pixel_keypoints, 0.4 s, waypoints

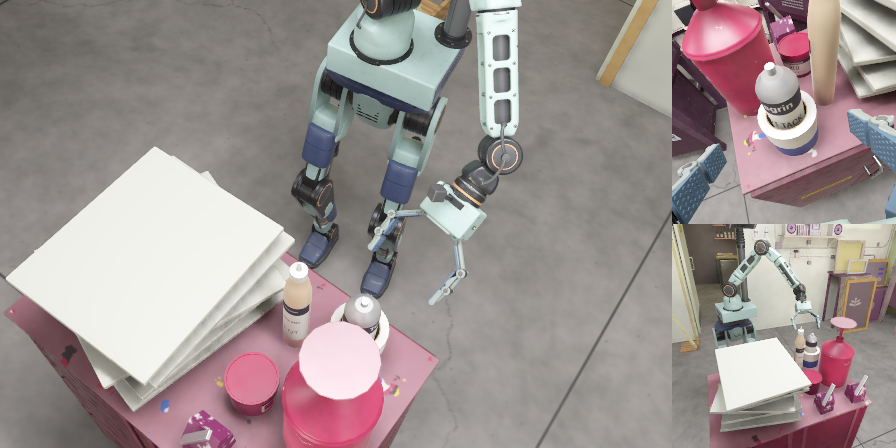R 118 95 1233, -59 78 22, -69 -63 36, 138. Camera 1259, 7 -54 -84

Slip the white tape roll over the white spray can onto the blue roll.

R613482486603602486540518487
